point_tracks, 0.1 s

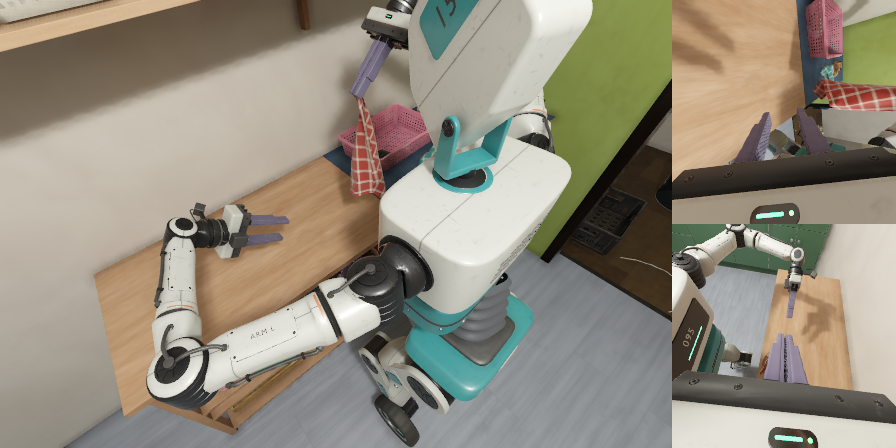R 49 -302 682, -49 82 29, -61 -56 56, 2. L -153 13 830, 70 -4 72, 38 -83 -42, 45. Base. Camera 773, -9 -66 -75
0: (385.3, 37.4, 0.648)
1: (359.9, 91.7, 0.676)
2: (353.6, 88.7, 0.688)
10: (239.4, 230.3, 0.744)
11: (283.1, 217.9, 0.817)
12: (276.0, 237.2, 0.844)
base: (0.000, 0.000, 0.000)

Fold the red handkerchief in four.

0: (385.3, 37.4, 0.648)
1: (359.6, 91.6, 0.677)
2: (353.9, 88.8, 0.688)
